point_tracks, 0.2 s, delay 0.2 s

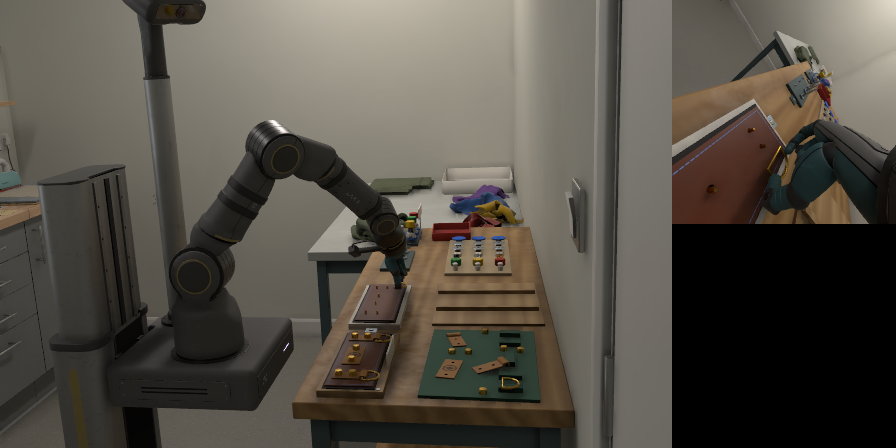R 147 141 1735, 25 95 18, 19 -23 96, 20, tips 14 16 91, 14 60 91, 5 38 53. Base. Camera 546, -6 -97 -22
0: (387.9, 235.0, 1.714)
1: (399.4, 288.3, 1.716)
2: (401.3, 282.9, 1.754)
3: (0.014, 0.016, 0.091)
4: (0.014, 0.060, 0.091)
5: (0.005, 0.038, 0.053)
base: (0.000, 0.000, 0.000)

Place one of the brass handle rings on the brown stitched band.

0: (388.0, 237.5, 1.716)
1: (400.1, 289.7, 1.724)
2: (401.3, 286.4, 1.748)
3: (0.013, 0.020, 0.090)
4: (0.015, 0.055, 0.090)
